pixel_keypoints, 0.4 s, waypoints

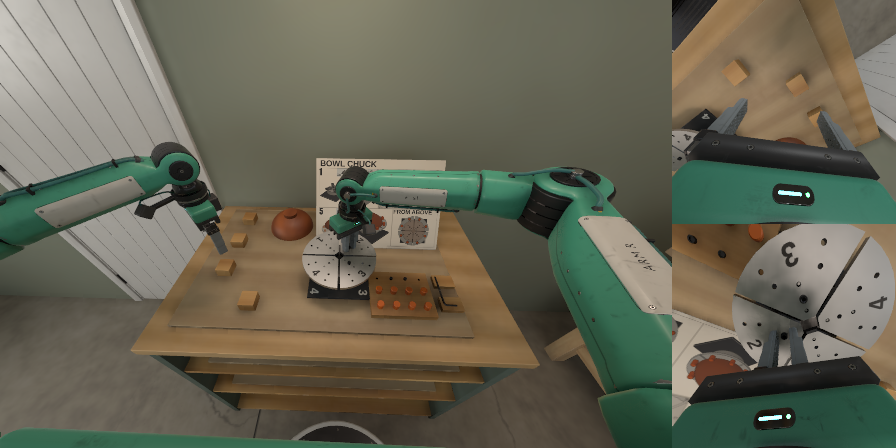R 39 64 666, -1 75 67, -84 36 -41, 16. L -323 35 590, 0 75 66, -69 -48 54, 104. Base. Camera 604, 0 -75 -66

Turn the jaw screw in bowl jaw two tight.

R514484499515529494509532505 L358462500368501500387537500 B500500500
